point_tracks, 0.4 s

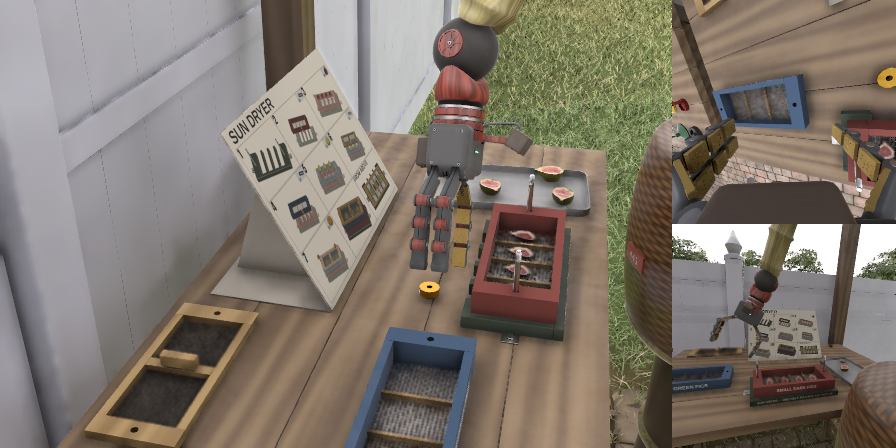R 137 57 1044, -9 100 2, 38 2 92, 132. Camera 672, -2 -88 -47
0: (452.7, 173.3, 1.041)
1: (426.6, 270.0, 0.974)
2: (458.2, 266.0, 1.114)

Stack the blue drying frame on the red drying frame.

0: (442.1, 199.8, 1.021)
1: (383.9, 291.0, 0.969)
2: (475.3, 301.3, 1.057)
